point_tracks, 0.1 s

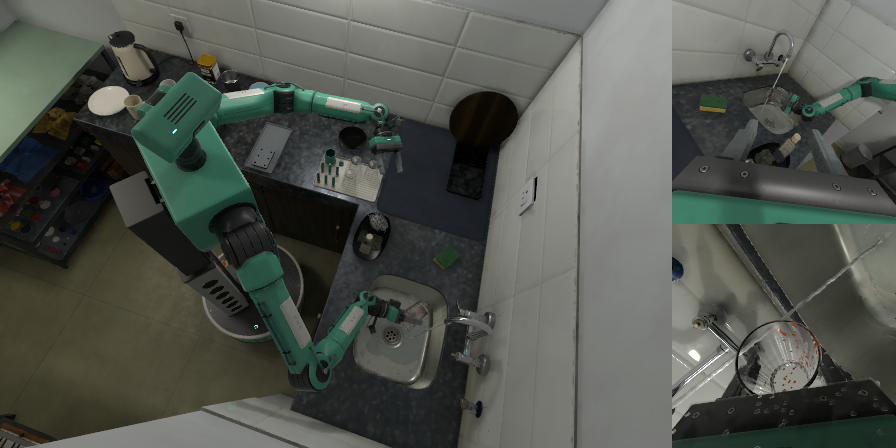R 301 359 1308, 94 30 15, -14 -7 99, 67. L 201 -197 1257, 19 98 -7, -89 15 -43, 69. Base. Camera 2223, 4 -42 -91
0: (385.0, 309.1, 1.290)
1: (418.4, 321.5, 1.265)
2: (410.0, 313.7, 1.351)
10: (383.3, 137.4, 1.265)
11: (380.0, 169.9, 1.238)
12: (399.8, 168.0, 1.276)
base: (0.000, 0.000, 0.000)

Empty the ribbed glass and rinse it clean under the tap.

0: (384.6, 310.0, 1.292)
1: (417.7, 319.6, 1.279)
2: (408.4, 316.1, 1.354)
10: (383.3, 137.4, 1.265)
11: (379.9, 169.9, 1.238)
12: (399.8, 168.0, 1.276)
